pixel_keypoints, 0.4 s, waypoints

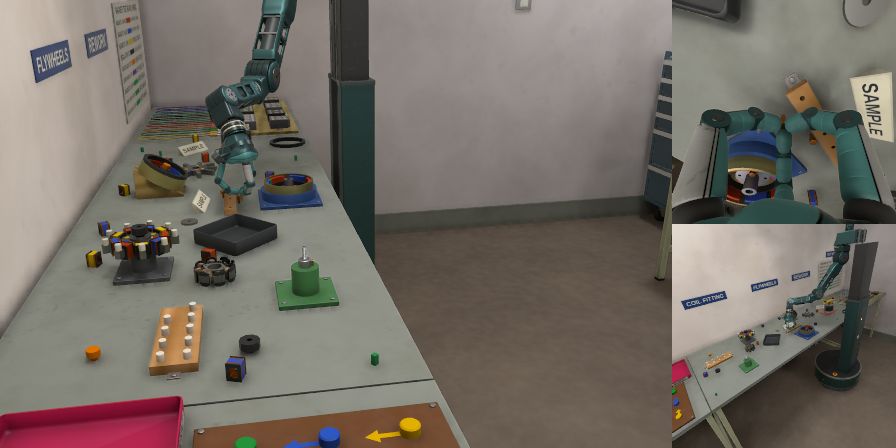R -245 -74 1662, 2 94 34, -58 -27 77, 7, tips 0 -13 136, 9 5 135, -10 6 136. Base. Camera 1321, -2 -94 -34

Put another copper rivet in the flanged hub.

R425359516431427516426426512t500504498i495497496m505497496 B500500500
